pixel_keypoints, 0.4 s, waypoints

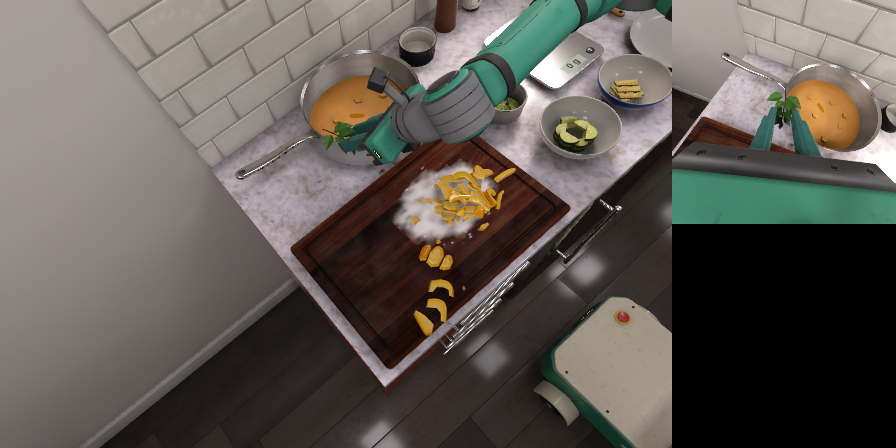R 34 -161 779, -44 -5 90, 60 -76 26, 29. Camera 784, -15 -43 -89

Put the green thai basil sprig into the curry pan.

R565297568523330559536307556
